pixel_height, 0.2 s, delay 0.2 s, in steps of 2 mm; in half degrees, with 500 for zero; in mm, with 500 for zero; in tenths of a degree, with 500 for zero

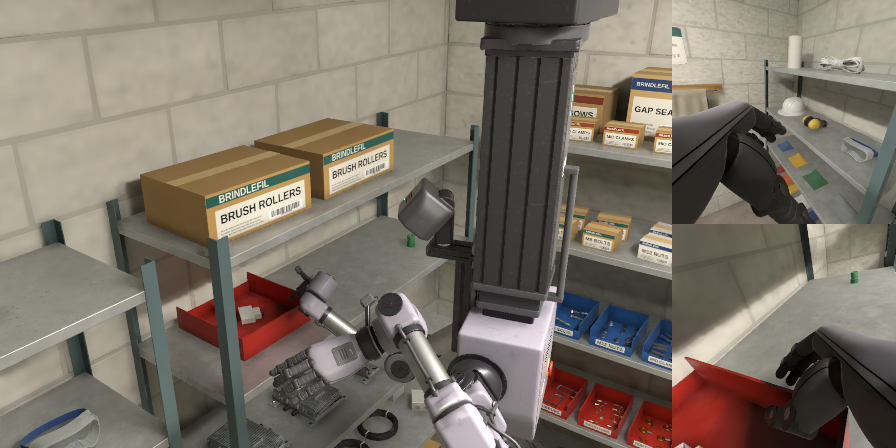R -153 986 1807, -68 64 36, 47 0 88, 34, tips 15 22 124, 23 71 125, 5 71 125, -13 72 122, -33 72 109. L -86 726 1021, -58 73 37, 73 26 63, 96, tips 15 12 123, 26 -105 124, 5 -106 125, -16 -106 122, -40 -102 103. Base. Camera 2400, -1 38 92, 100 3 0

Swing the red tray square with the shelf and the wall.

R295289714500515500534t500481500i502518500m500518500r498518500l497513500 L300371837
